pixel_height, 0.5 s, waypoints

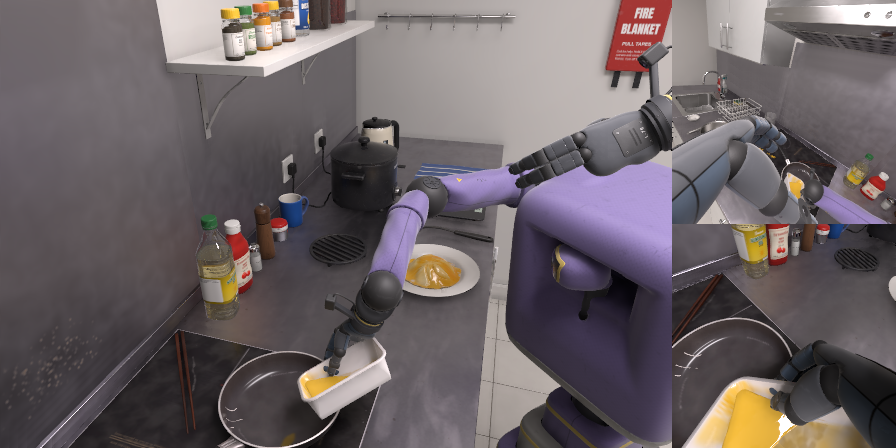R -23 689 698, -38 78 -50, -11 50 86, 0, tips 17 32 105, 26 44 106, 7 44 106. L 267 231 590, -48 62 63, 78 -4 63, 83, tips 17 11 104, 26 -92 107, 7 -92 107. Camera 784, -1 47 88, 100 2 0

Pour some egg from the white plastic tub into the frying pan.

R330367090487500478501t505534480i500478483m500486493 L545161553500500500500
